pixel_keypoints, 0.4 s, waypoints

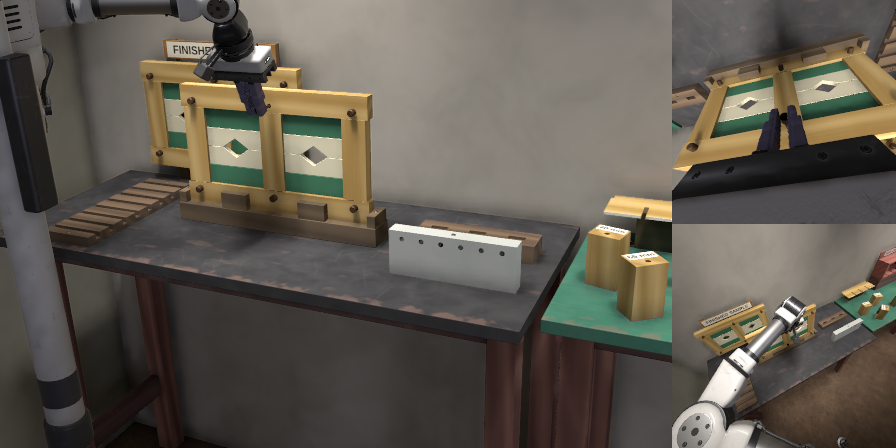R -147 -214 1561, 21 73 65, -90 -12 43, 11. Base. Camera 630, -4 -93 -37

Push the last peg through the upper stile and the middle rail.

R406237508428323508418321505 B500500500
